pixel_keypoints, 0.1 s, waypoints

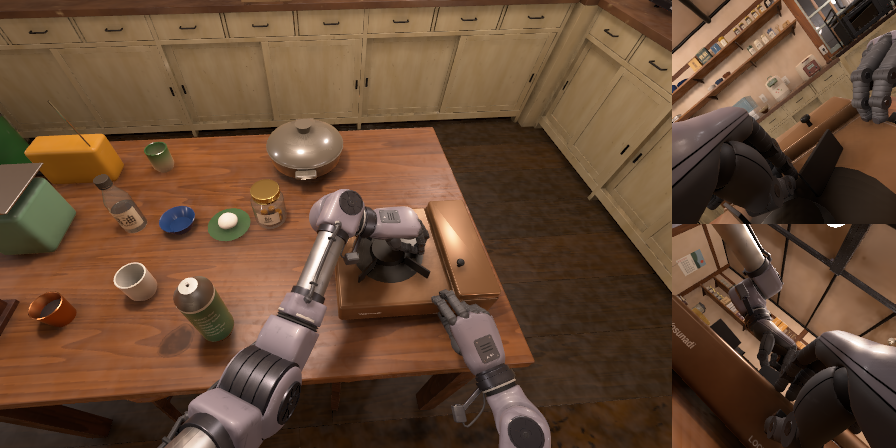R 214 172 663, -20 -33 92, -29 -88 -37, 26, tips 16 27 124, 22 69 124, 5 68 124, -12 42 56, -27 39 52. L 179 57 726, 50 51 70, -86 36 36, 0, tips 15 -45 121, 21 -54 126, 5 -49 125, -12 -42 57, -28 -39 52. Base. Head 14 52. Camera 1406, 0 -62 -78

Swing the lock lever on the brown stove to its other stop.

R638684500604634496603616505t502531487i498483494m500482493r500500500l500501499 L559495501574538501583535501t500497499i499506498m500501499r500501503l500500501 B500500500 E501500
